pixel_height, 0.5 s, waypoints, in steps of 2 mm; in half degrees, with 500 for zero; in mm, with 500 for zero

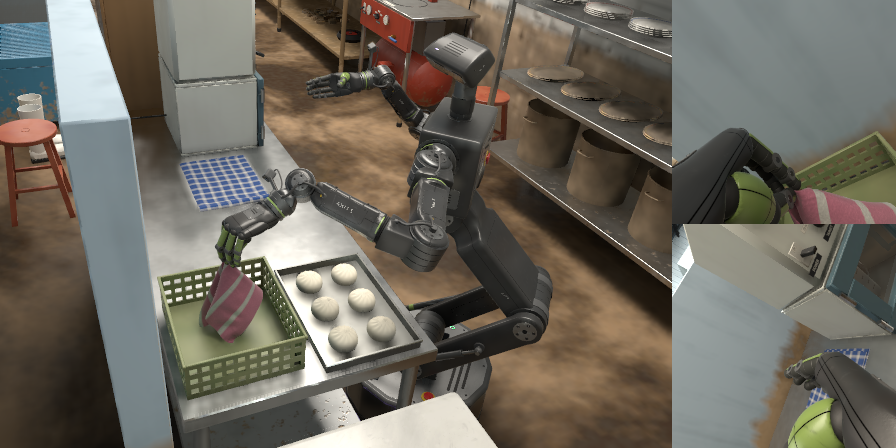R 7 674 1825, -56 -5 -83, -81 24 53, 96, tips 15 -12 123, 21 106 124, 4 106 125, -13 107 122, -28 104 102. L -183 791 1052, -30 94 -18, 79 35 50, 0, tips 15 -44 122, 24 -53 126, 4 -53 124, -12 -47 122, -28 -49 109. Camera 1804, 4 55 84, 100 -7 0

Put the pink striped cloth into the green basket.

R323084565 L229296463500493501500t503483492i495516493m500503498r500500500l500500500
